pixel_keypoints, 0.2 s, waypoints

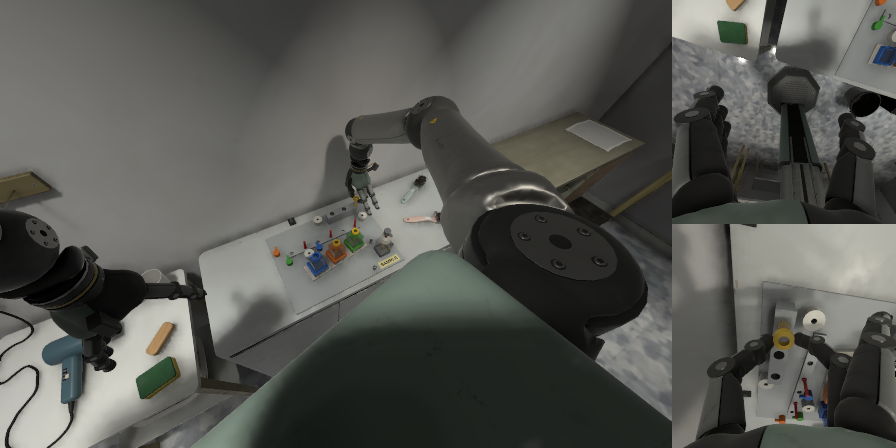R 82 -108 961, 0 60 80, 65 60 -46, 20, tips 0 -20 145, 23 95 136, 0 18 146, -23 97 134. L -309 164 401, 0 60 80, 78 -50 38, 126, tips 0 76 145, 23 -74 147, 0 -74 147, -23 -74 147. Base. Head -39 53. Camera 800, 0 -60 -80

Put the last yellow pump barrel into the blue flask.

R521423496517455492521460499t500508497i500496503m500489496r500493506 L261606498361603499268689499 B500500500
